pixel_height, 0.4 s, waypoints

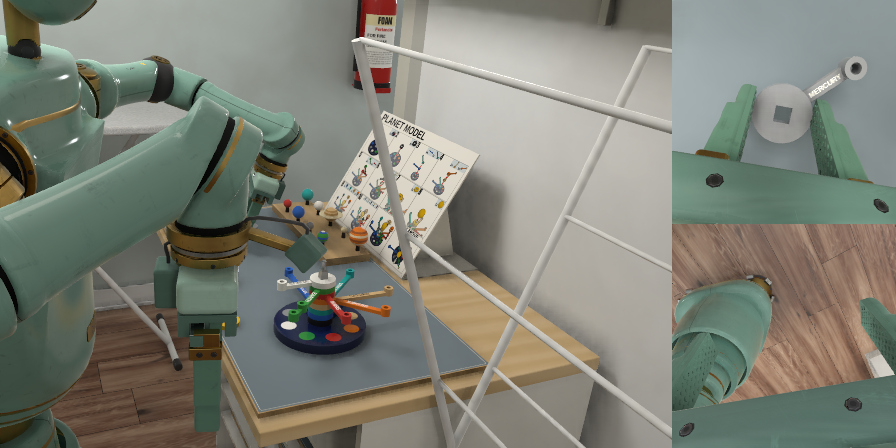R -92 356 516, 0 100 0, 15 0 -99, 110. L -157 526 1329, -34 94 -6, -18 0 98, 42. Base. Camera 601, 2 36 93, 100 -7 0

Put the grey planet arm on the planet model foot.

R209374245 L275228123500488500490 B500500500
